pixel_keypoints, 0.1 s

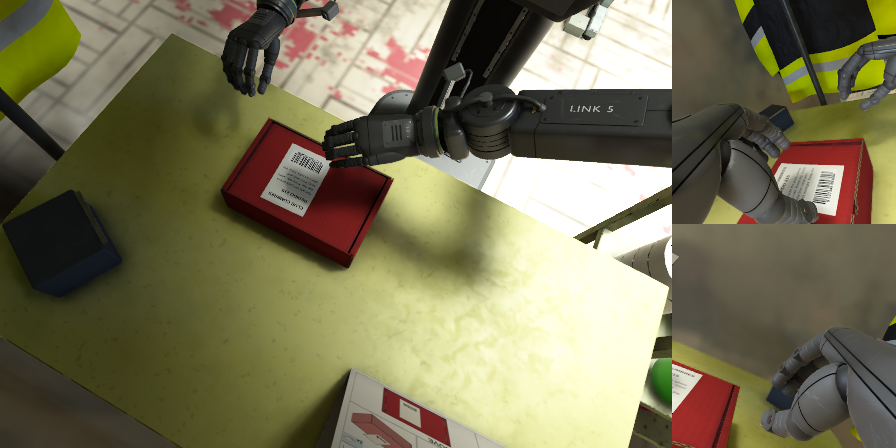R -128 -216 694, -18 89 42, -45 31 -84, 21, tips 11 20 105, 17 54 105, 3 54 105, -11 54 102, -23 57 92. L 20 -122 644, -47 5 88, 88 -6 47, 53, tips 13 -6 105, 18 -72 105, 3 -71 106, -10 -73 102, -23 -74 92. Base. Camera 730, 8 -34 -94

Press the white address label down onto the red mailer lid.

R404148497405271495390272500t502503500i500500500m500500500r500500500l500500500 L595353485560383486522382490t500500500i500500500m500500500r500501500l500500500 B500500500
